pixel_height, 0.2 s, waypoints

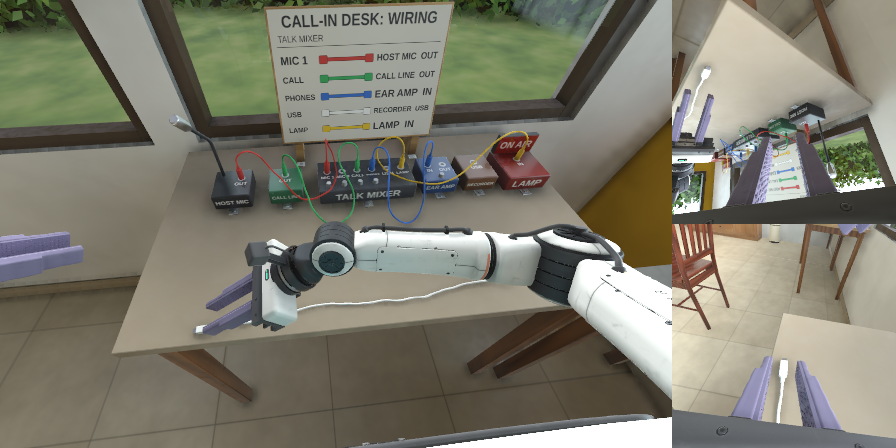R -210 473 188, -80 58 -15, -17 2 98, 32. L -392 331 233, 48 57 66, -81 0 59, 32. Base. Head -6 50. Camera 526, 0 77 64, 100 0 0

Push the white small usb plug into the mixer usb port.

R211319040501501500489 L064247194
